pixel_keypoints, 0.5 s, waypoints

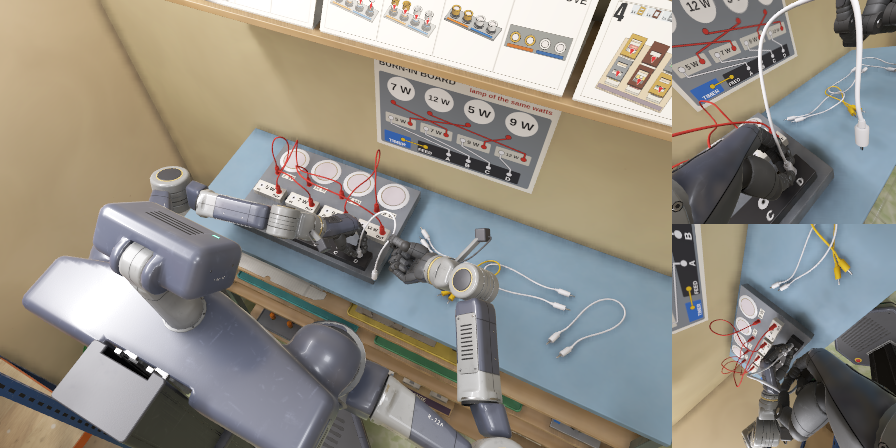R 110 32 1112, -79 -51 33, 15 37 92, 0, tips 17 39 107, 19 52 108, 7 45 62, -10 43 56, -22 42 51. L 52 66 1303, 36 65 67, -75 62 -20, 3, tips 16 -38 124, 25 -58 126, 7 -54 125, -10 -43 56, -22 -42 51. Base. Camera 1202, -9 -54 -83

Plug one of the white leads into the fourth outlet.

R598565501550519500550523500t501508495i501492495m500499501r500500500l501499501 L504491498517542499522536498t501481493i497512495m499509496r500500500l501501501 B500500500
